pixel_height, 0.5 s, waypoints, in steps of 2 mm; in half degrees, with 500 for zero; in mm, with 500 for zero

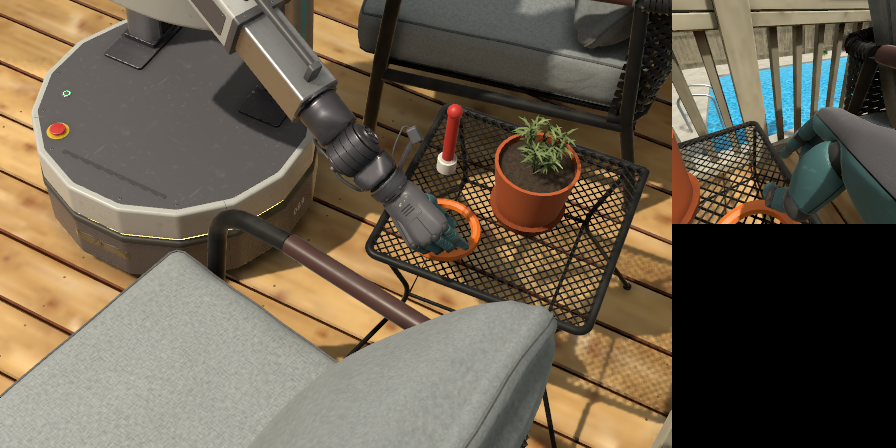R 240 1430 1120, 64 75 18, 34 -7 -94, 18, tips 15 22 122, 15 73 123, 7 36 87, -9 31 78, -18 32 70. Camera 1940, 2 78 62, 100 -3 0

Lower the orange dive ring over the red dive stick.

R453241240505496505501t500500500i500501500r500500499l501500500
